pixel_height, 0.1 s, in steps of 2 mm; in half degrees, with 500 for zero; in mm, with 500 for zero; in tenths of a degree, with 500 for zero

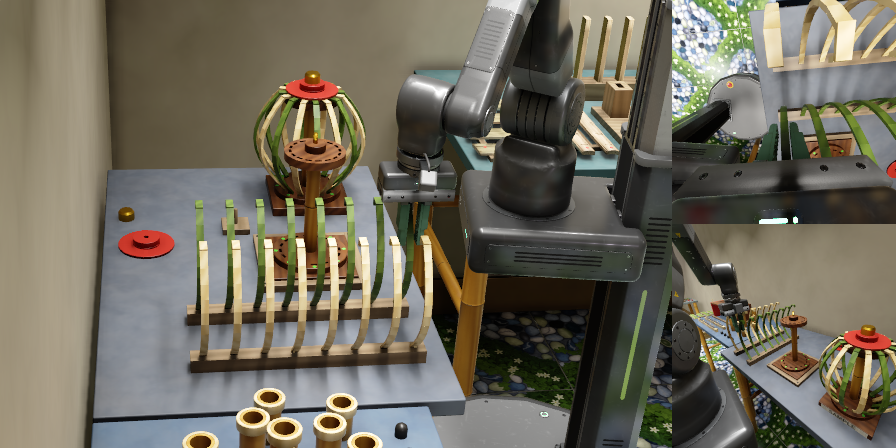R 160 812 1527, -1 100 5, -99 0 -15, 16. Base. Camera 1742, 3 46 89, 100 -5 0

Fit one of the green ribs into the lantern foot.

R409235465500500500484 B500500500
